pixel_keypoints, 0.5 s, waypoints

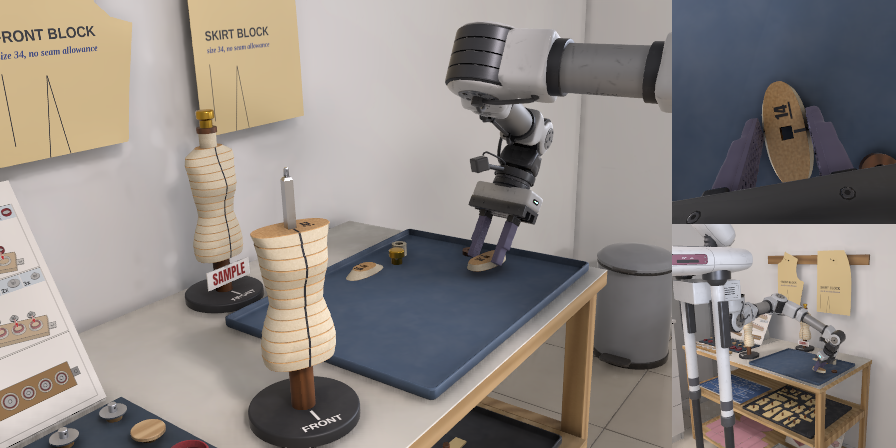R 258 52 1185, -36 93 -8, -67 -19 72, 38. Base. Camera 1213, -5 -95 -30

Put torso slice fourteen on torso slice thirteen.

R657361405623465428611453437 B500500500
